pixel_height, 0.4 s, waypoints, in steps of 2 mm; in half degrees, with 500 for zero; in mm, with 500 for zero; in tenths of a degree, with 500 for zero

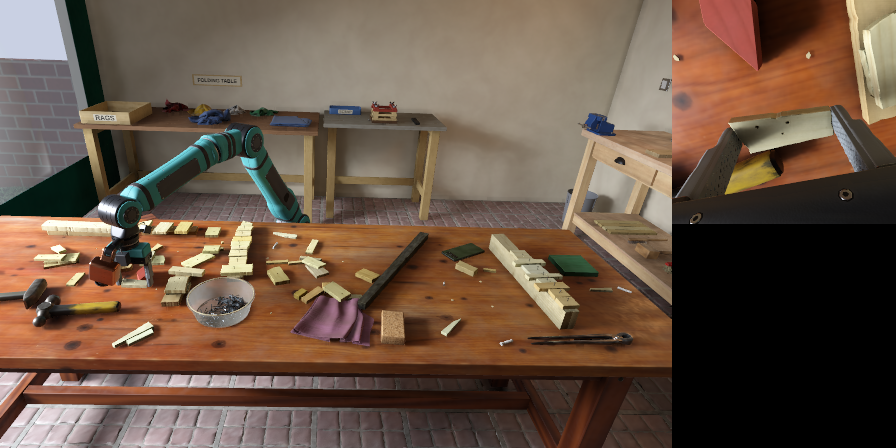R -568 712 1043, 0 100 -1, 100 0 -3, 80. Base. Camera 1543, 2 44 90, 100 -4 0

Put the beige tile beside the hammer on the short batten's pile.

R144274424500542500490 B500500500
